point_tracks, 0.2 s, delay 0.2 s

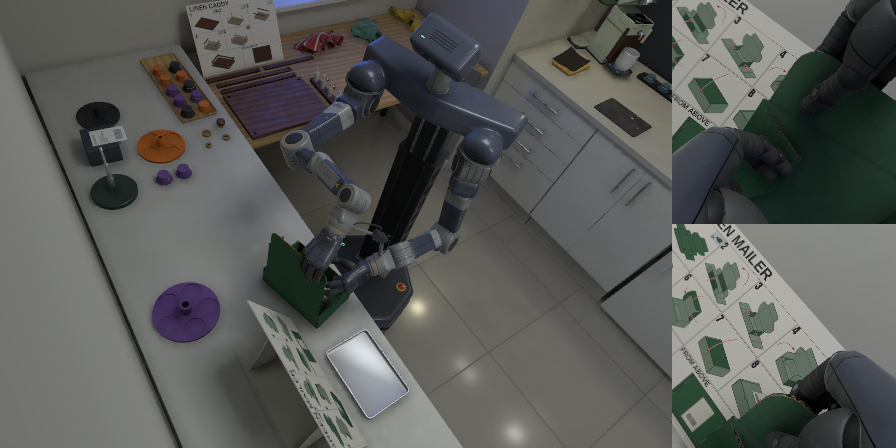R -52 144 1254, -26 69 68, -50 50 -70, 0, tips 16 42 123, 20 54 125, 3 52 124, -12 50 122, -28 51 109. L -40 141 1353, -94 -11 32, 30 -74 61, 74, tips 14 -1 124, 23 -87 126, 6 -92 125, -10 -40 66, -21 -39 59. Base. Camera 1334, 16 -59 -79
0: (326.7, 247.6, 1.173)
1: (317.8, 274.6, 1.262)
2: (313.8, 278.9, 1.247)
3: (0.016, 0.042, 0.123)
4: (0.020, 0.054, 0.125)
5: (0.003, 0.052, 0.124)
6: (-0.012, 0.050, 0.122)
7: (-0.028, 0.051, 0.109)
10: (360.9, 277.6, 1.314)
11: (326.2, 258.8, 1.381)
12: (316.1, 284.6, 1.324)
13: (0.014, -0.001, 0.124)
14: (0.023, -0.087, 0.126)
15: (0.006, -0.092, 0.125)
16: (-0.010, -0.040, 0.066)
17: (-0.021, -0.039, 0.059)
base: (0.000, 0.000, 0.000)

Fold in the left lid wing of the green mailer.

0: (326.7, 248.2, 1.174)
1: (317.7, 274.9, 1.263)
2: (313.7, 279.4, 1.248)
3: (0.020, 0.077, 0.103)
4: (0.019, 0.032, 0.114)
5: (0.005, 0.044, 0.120)
6: (-0.011, 0.044, 0.119)
7: (-0.027, 0.049, 0.109)
10: (357.3, 277.7, 1.311)
11: (322.1, 259.4, 1.378)
12: (312.4, 286.1, 1.319)
13: (0.015, -0.001, 0.124)
14: (0.023, -0.091, 0.125)
16: (-0.010, -0.040, 0.065)
